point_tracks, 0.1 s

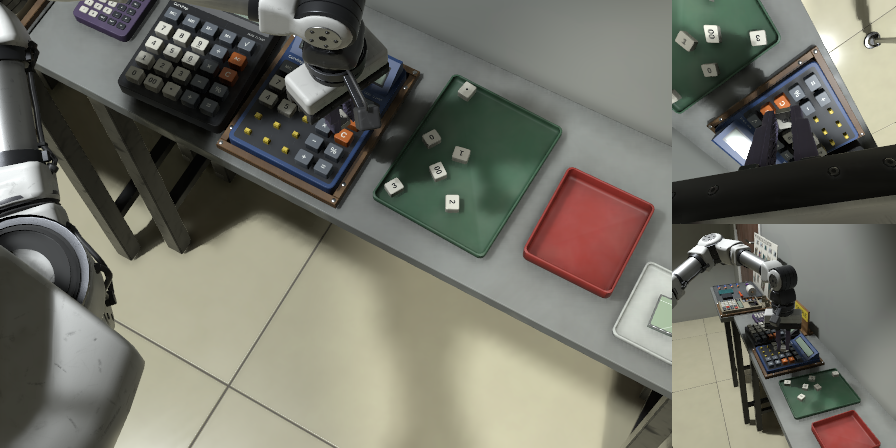R 7 -129 1336, 6 40 92, -79 57 -20, 16. Camera 1278, -6 -39 -92
0: (335.1, 62.1, 1.226)
1: (352.9, 106.8, 1.340)
2: (329.0, 123.5, 1.333)

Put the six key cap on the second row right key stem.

0: (305.9, 46.6, 1.243)
1: (319.1, 94.3, 1.356)
2: (309.0, 106.1, 1.350)
